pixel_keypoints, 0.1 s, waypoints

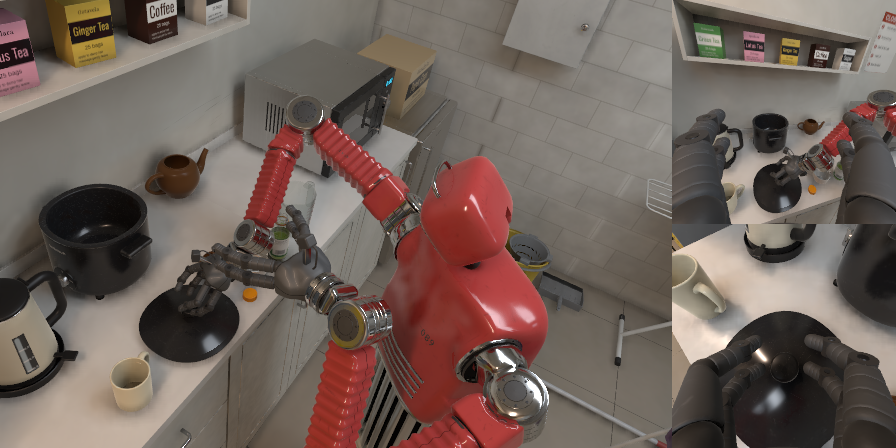R -364 184 1232, -73 64 23, -35 -65 67, 46, tips 18 -31 146, 18 31 146, -18 31 146, -18 -31 146. L -130 23 841, -70 -49 52, 72 -42 56, 126, tips 18 74 147, 18 -74 147, -18 -74 147, -18 74 147. Camera 1080, 16 -75 -64

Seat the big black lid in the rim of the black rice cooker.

R382575511353638509348604513t500497501i500503501m500503501r500497501 L469578500455492500386549500
